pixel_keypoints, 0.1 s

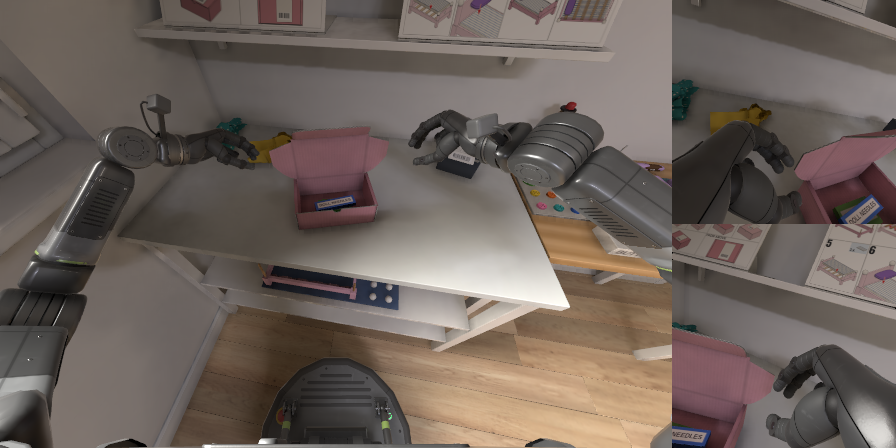R 174 -153 478, -47 22 86, 1 -97 25, 25, tips 15 27 125, 24 67 126, 6 67 126, -10 40 66, -21 39 59. L -208 -157 550, 78 34 52, 6 79 -61, 28, tips 15 -26 124, 23 -68 126, 6 -69 125, -10 -40 66, -21 -39 60. Base. Head 0 46. Camera 515, 0 -61 -79

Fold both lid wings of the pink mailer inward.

R634343595579404555579383558t500500500i500500500m499499500r500500500l500500500 L365363519417412515419392522t500500500i500500500m500500500r500500500l500500500 B500500500
